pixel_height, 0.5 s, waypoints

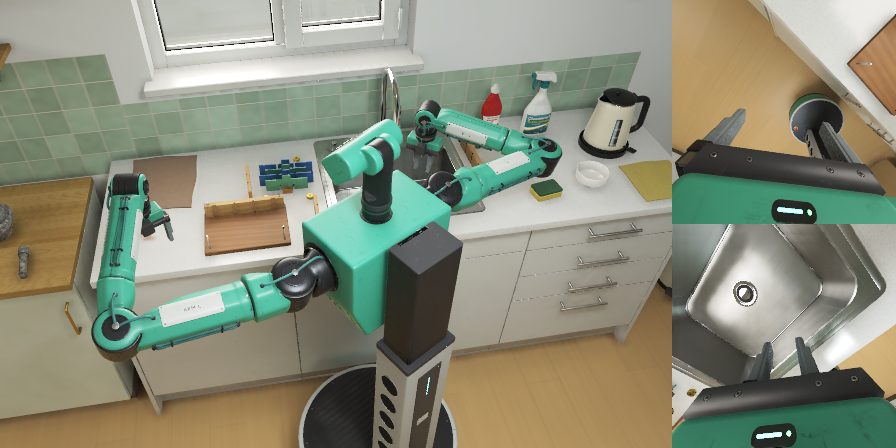R 268 1276 1588, -1 100 -1, 89 0 -46, 34. L -524 1151 1109, 0 100 0, 78 0 63, 110. Base. Camera 1408, -1 70 72, 100 2 0

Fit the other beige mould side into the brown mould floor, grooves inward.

R462144131501447499500 L149245257500500500500 B500500500
